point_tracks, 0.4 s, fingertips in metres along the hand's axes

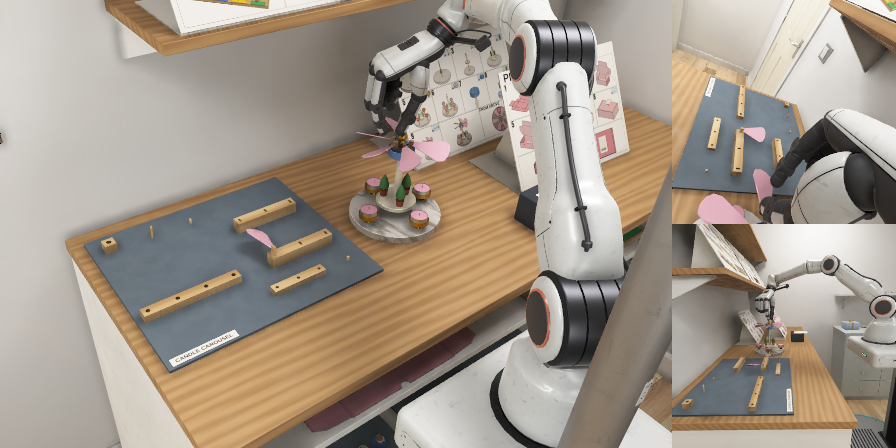R 113 -203 1351, -11 85 52, -97 2 -23, 4, tips 29 48 177, 30 84 178, 9 62 106, -14 57 93, -31 55 85. Base. Camera 898, 4 -80 -60
0: (399.2, 67.4, 1.289)
1: (395.6, 124.3, 1.354)
2: (384.5, 124.1, 1.349)
3 thumb: (0.029, 0.048, 0.177)
4 index: (0.030, 0.084, 0.178)
5 middle: (0.009, 0.062, 0.106)
6 ring: (-0.014, 0.057, 0.093)
7 little: (-0.031, 0.055, 0.085)
base: (0.000, 0.000, 0.000)

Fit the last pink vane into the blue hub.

0: (360.6, 81.8, 1.243)
1: (358.7, 137.9, 1.315)
2: (347.4, 138.6, 1.307)
7 little: (-0.030, 0.055, 0.085)
